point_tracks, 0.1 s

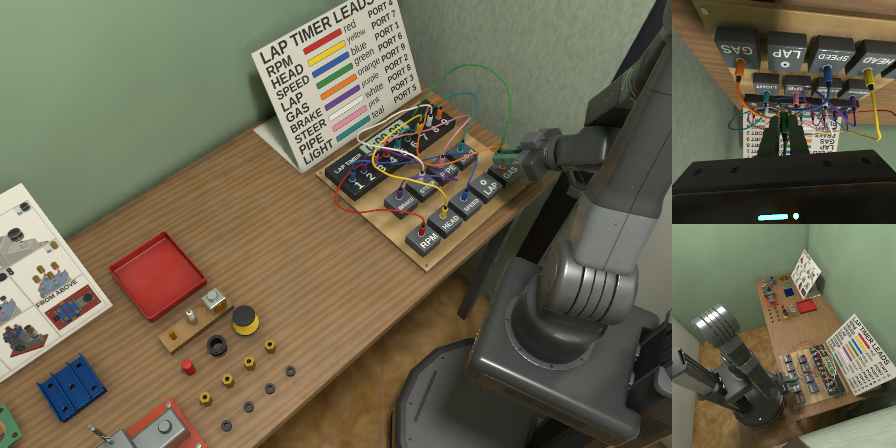R 352 -144 1181, -54 -7 84, -64 68 -36, 11. Base. Camera 1042, 1 -56 -83
0: (549.6, 153.0, 1.080)
1: (504.6, 150.6, 1.186)
2: (496.8, 160.0, 1.175)
base: (0.000, 0.000, 0.000)

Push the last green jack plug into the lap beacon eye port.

0: (541.7, 159.4, 1.116)
1: (496.7, 162.4, 1.221)
2: (492.1, 168.1, 1.212)
